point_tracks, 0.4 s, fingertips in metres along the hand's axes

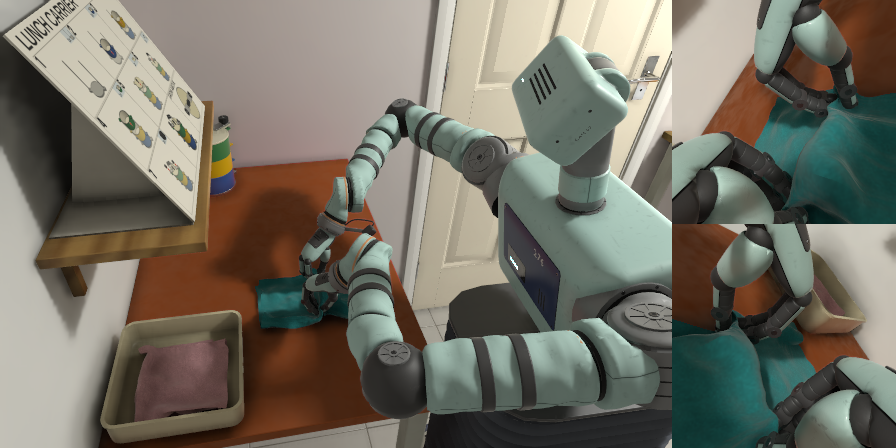R -46 119 1060, -1 81 59, -80 35 -48, 0, tips 13 31 105, 17 45 105, 4 41 106. L -32 175 985, -2 80 60, 94 21 -26, 0, tips 14 -34 102, 18 -50 104, 3 -44 104. Base. Camera 753, 1 -80 -59
0: (313.3, 233.8, 0.989)
1: (318.0, 274.6, 1.065)
2: (310.7, 278.2, 1.055)
3 thumb: (0.013, 0.031, 0.105)
4 index: (0.017, 0.045, 0.105)
5 middle: (0.004, 0.041, 0.106)
10: (319.5, 263.9, 0.913)
11: (324.1, 308.7, 0.982)
12: (315.1, 306.1, 0.987)
13 thumb: (0.014, -0.034, 0.102)
14 index: (0.018, -0.050, 0.104)
15 middle: (0.003, -0.044, 0.104)
base: (0.000, 0.000, 0.000)

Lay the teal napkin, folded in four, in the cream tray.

0: (313.4, 221.1, 0.970)
1: (318.2, 263.6, 1.046)
2: (310.6, 267.2, 1.036)
3 thumb: (0.013, 0.042, 0.102)
4 index: (0.017, 0.040, 0.103)
5 middle: (0.004, 0.036, 0.103)
10: (319.9, 250.7, 0.893)
11: (324.6, 297.3, 0.962)
12: (315.4, 294.8, 0.968)
13 thumb: (0.014, -0.037, 0.102)
14 index: (0.018, -0.049, 0.103)
